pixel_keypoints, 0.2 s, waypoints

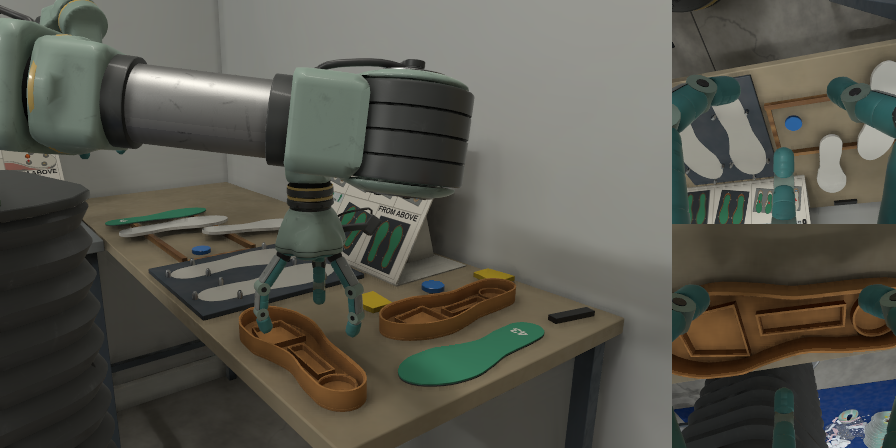R -32 122 746, 1 97 25, -11 25 -96, 113, tips 0 -64 146, 56 32 146, -56 32 146. L -467 -147 1072, 1 97 26, -82 -14 55, 70, tips 0 43 146, 37 -21 147, -37 -21 147. Base. Camera 1176, -1 -97 -26

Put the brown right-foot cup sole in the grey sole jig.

R476528508484624510470689506t500501501i500500500m500500500 L253291500247384502276388499t500500500i500500500m500500500
